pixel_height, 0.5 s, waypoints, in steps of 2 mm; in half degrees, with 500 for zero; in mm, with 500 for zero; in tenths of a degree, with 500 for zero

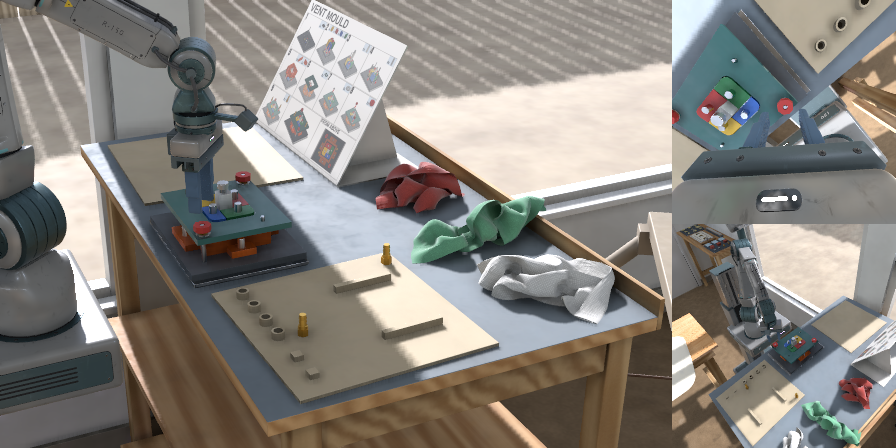R -217 693 1558, 0 100 0, -24 0 -97, 42. Base. Camera 1674, 0 43 90, 100 0 0

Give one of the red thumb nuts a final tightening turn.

R201221471500496500500 B500500500
